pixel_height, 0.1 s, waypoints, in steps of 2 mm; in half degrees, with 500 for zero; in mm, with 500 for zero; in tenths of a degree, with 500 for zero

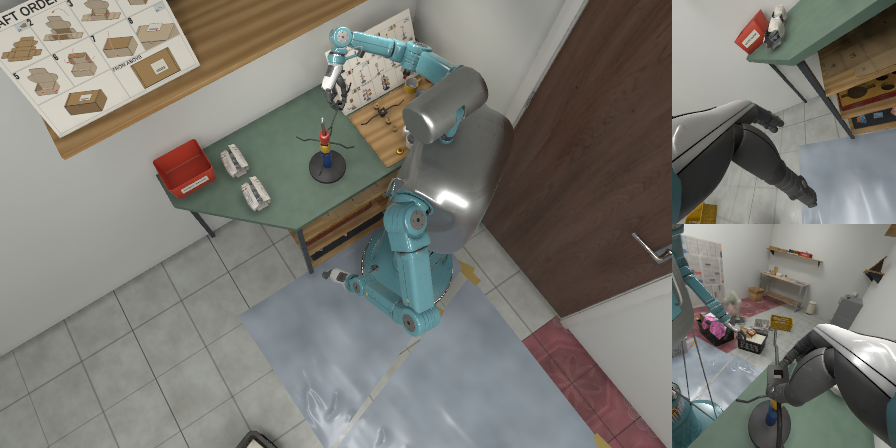R -34 1420 1009, 29 86 -41, -70 -10 -70, 17, tips 15 25 124, 15 69 125, 7 45 63. L -39 1785 449, 0 100 0, 89 0 -46, 96, tips 15 12 123, 21 -106 124, 4 -106 125. Base. Camera 2586, -3 93 36, 100 3 0

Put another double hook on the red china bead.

R328106593501499500486t501512497i502487497m500500500 L340281400i500500500m500500500 B499500500
